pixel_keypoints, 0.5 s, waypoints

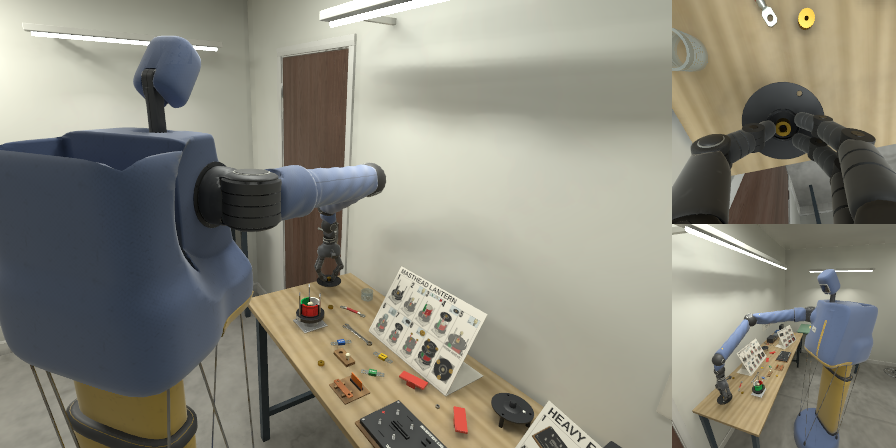R -35 252 1876, -2 94 35, -97 7 -23, 22, tips 0 -22 176, 15 23 178, -15 22 178. Base. Camera 1780, 3 -95 -32

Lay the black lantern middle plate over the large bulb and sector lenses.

R479523408483551430479555427t500516494i500487496m500488496 B500500500
